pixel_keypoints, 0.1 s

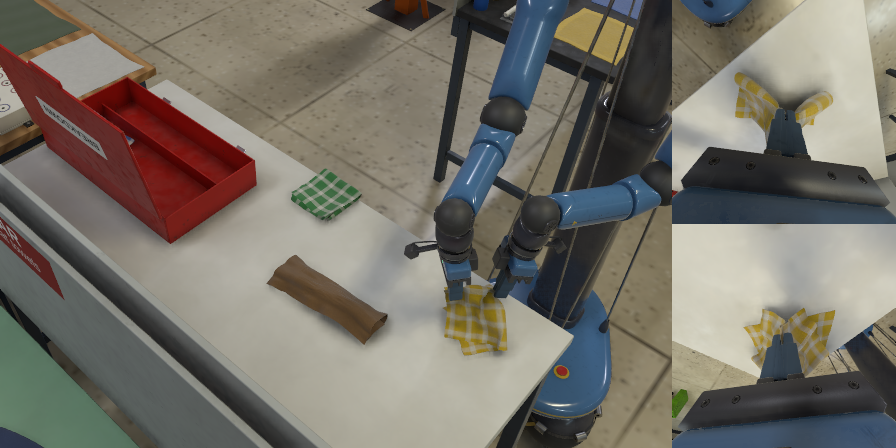R 257 149 1532, 12 72 68, -9 -68 73, 3. L 358 145 1539, -19 73 65, 9 67 -73, 2. Base. Camera 1305, 3 -69 -72

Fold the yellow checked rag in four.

R618532496617598495617589492 L684536490664599490662591488 B500500500
